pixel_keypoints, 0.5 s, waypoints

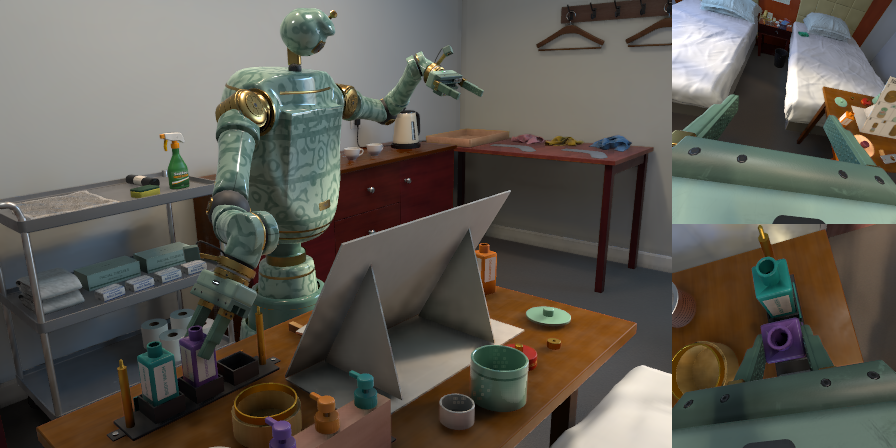R -230 203 966, -41 89 -20, -70 -17 69, 43. L 397 -393 1759, 64 54 -55, -73 21 -65, 110. Base. Camera 534, -4 -96 -27

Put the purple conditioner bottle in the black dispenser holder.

R395591504372696506354681502 L601280500 B500500500
